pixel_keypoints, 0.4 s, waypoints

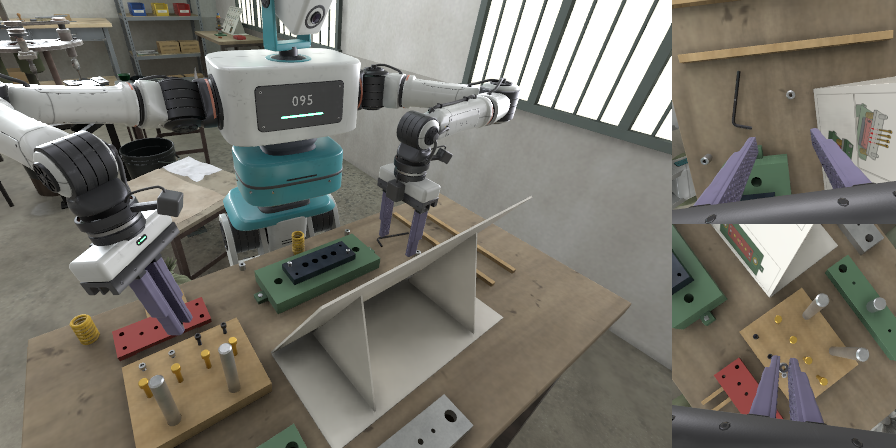R -241 148 519, 19 83 52, -18 55 -81, 13. L 141 37 783, -4 82 57, 59 48 -65, 76. Base. Camera 539, 4 -82 -58

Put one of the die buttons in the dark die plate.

R375487643405564625403576648 L592456530598537529568506526 B500500500
